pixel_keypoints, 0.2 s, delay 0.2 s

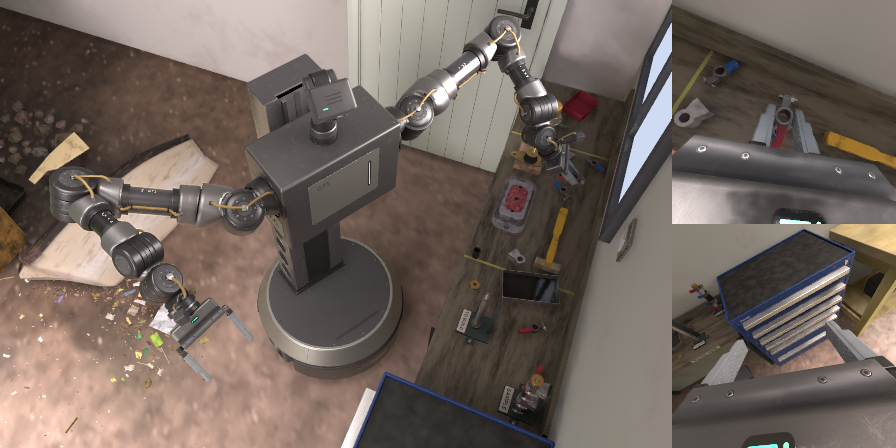R -234 283 1289, 65 75 11, -69 65 -33, 110. L 724 -145 1823, 68 53 50, -25 82 -52, 25. Base. Camera 1560, -4 -54 -84

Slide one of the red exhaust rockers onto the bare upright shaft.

R354634500 L709404471725454467729443463 B500500500
